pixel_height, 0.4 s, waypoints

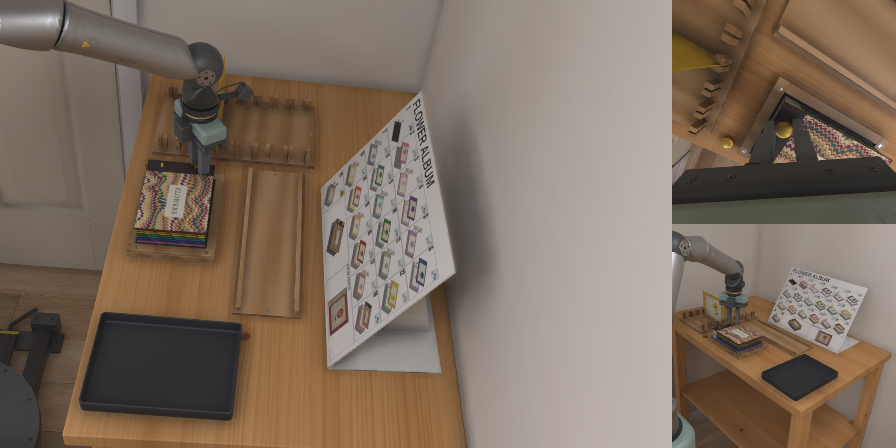R -121 1030 1106, 0 100 0, 58 0 -81, 21. Camera 1093, 10 72 69, 99 -13 0

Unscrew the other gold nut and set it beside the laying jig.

R199162063500399500479
